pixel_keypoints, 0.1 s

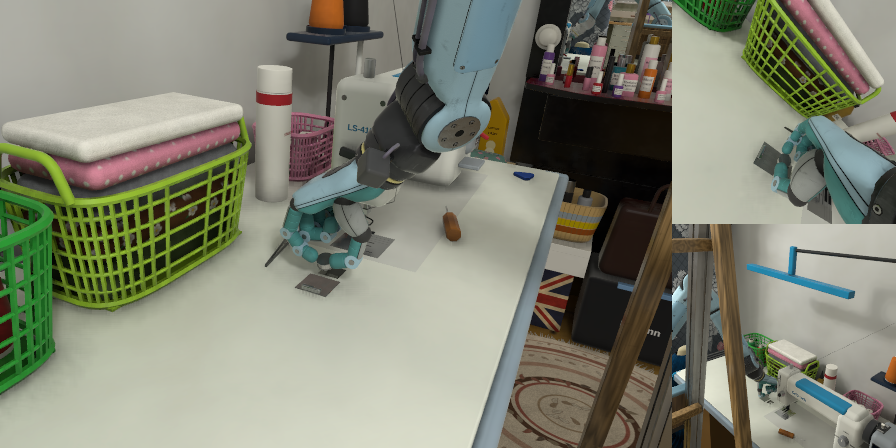R -15 47 657, -3 88 47, -91 -23 36, 7, tips 18 30 107, 18 60 109, 6 43 67, -10 41 60, -21 41 54. Camera 324, 7 -92 -39

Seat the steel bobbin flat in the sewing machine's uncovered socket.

R496414525503550534488544530t499502498i501495498m500500500r500500500l501500501
